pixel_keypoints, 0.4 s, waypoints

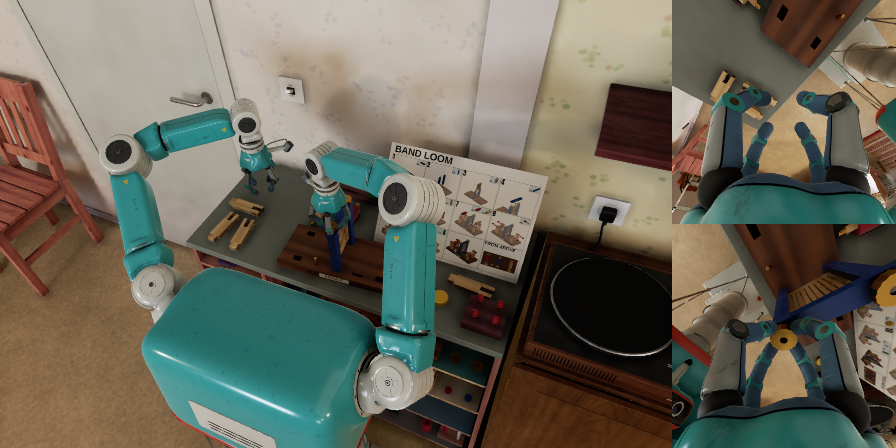R -12 2 1272, 8 69 72, 99 1 -11, 24, tips 0 -19 122, 19 0 123, 0 18 123, -19 0 123. L -197 -105 1329, 8 69 72, 84 34 -42, 42, tips 0 27 123, 27 0 123, 0 -28 123, -28 0 123. Base. Camera 1125, -8 -69 -72

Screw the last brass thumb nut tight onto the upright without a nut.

R490449500490497504499504497t500509496i486499493m501488495r513499495 L417387500436445498416434501t500500500i500500500m500500500r500500500 B500500500
